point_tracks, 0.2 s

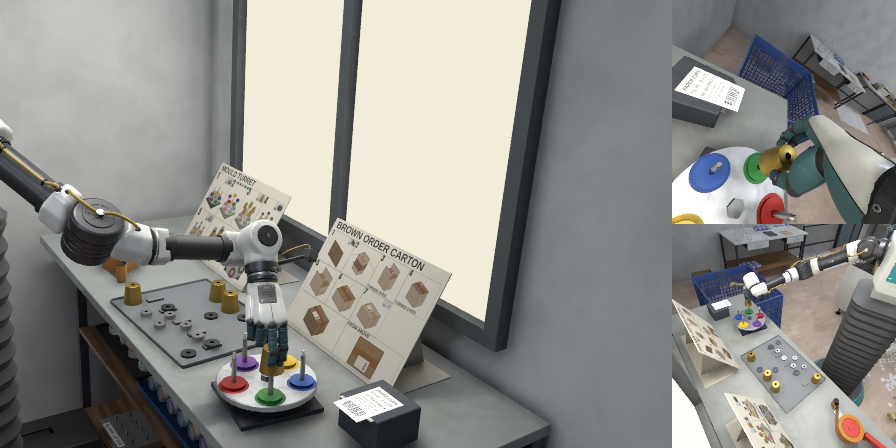R -123 251 1383, -8 95 31, 27 32 -91, 33, tips 15 23 124, 25 71 125, 6 71 125, -10 43 56, -22 42 51. Base. Camera 827, 7 -95 -31
0: (274.4, 295.9, 1.345)
1: (268.7, 346.3, 1.407)
2: (273.9, 359.6, 1.358)
3: (0.015, 0.023, 0.124)
4: (0.025, 0.071, 0.125)
5: (0.006, 0.071, 0.125)
6: (-0.010, 0.043, 0.056)
7: (-0.022, 0.042, 0.051)
base: (0.000, 0.000, 0.000)

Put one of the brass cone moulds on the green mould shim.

0: (273.9, 308.5, 1.354)
1: (269.1, 359.9, 1.409)
2: (272.8, 369.8, 1.374)
3: (0.019, 0.057, 0.111)
4: (0.022, 0.051, 0.119)
5: (0.006, 0.054, 0.119)
7: (-0.021, 0.042, 0.050)
